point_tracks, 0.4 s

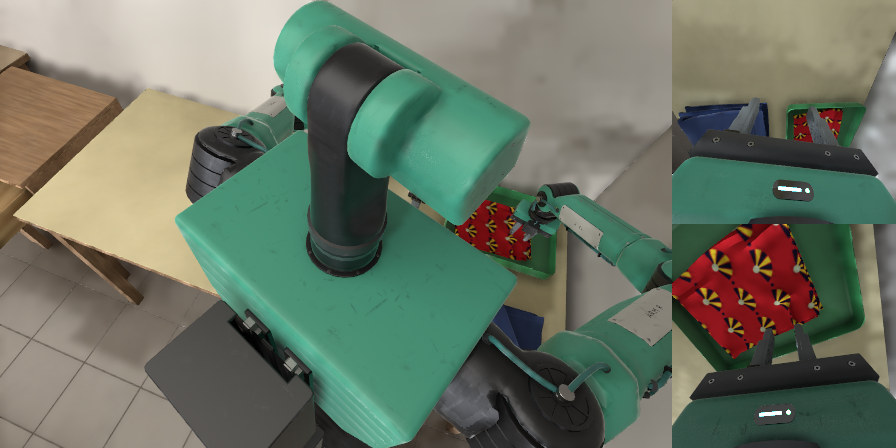R 545 27 1087, 1 44 90, 82 50 -26, 30. L 223 -65 980, 0 48 88, 50 -76 41, 70. Base. Camera 1006, 4 -55 -84
0: (539.2, 213.3, 0.979)
1: (511.3, 227.9, 1.093)
2: (527.6, 236.6, 1.080)
10: (428.4, 171.7, 0.875)
11: (425.4, 186.6, 0.999)
12: (411.5, 211.5, 0.961)
base: (0.000, 0.000, 0.000)

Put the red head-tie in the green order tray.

0: (548.4, 197.4, 0.945)
1: (508.6, 210.9, 1.065)
2: (545.7, 230.0, 1.035)
10: (428.3, 171.7, 0.875)
11: (425.3, 186.6, 0.999)
12: (411.4, 211.4, 0.961)
